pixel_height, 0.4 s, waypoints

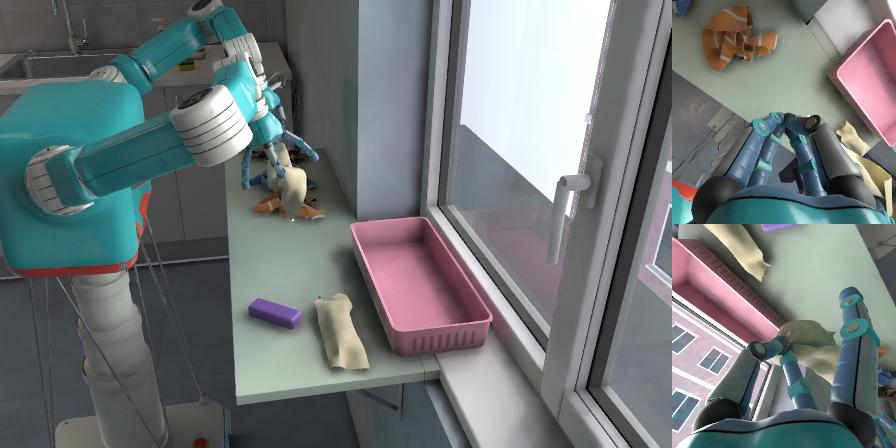R -118 489 1157, 33 94 5, -17 1 98, 0, tips 0 -6 125, 76 0 122, 0 2 126, -75 0 122. L -152 503 1390, 27 96 5, 95 -27 16, 0, tips 0 5 123, 5 0 125, 0 -6 125, -9 0 125. Base. Camera 768, 0 47 88, 100 1 0

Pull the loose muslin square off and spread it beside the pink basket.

R281164291500500500500t500526481i500500500m500462470r500500500 L271128286501500494500t500477483i467500470m500535471r534500471 B500500500
